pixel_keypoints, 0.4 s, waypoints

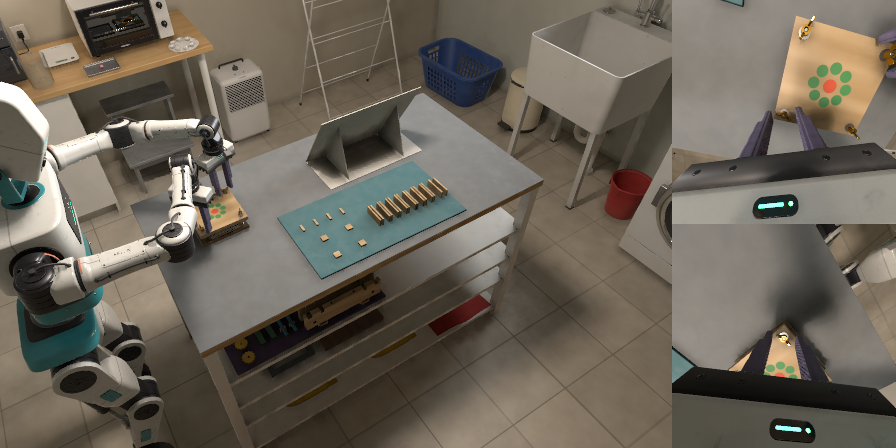R -438 9 1682, 4 70 71, -96 -18 23, 42. L -392 -125 1811, 4 70 72, -60 59 -54, 42. Base. Camera 2132, -4 -70 -72

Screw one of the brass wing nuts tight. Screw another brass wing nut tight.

R357462500369502504362503496 L381405500387449505389442495
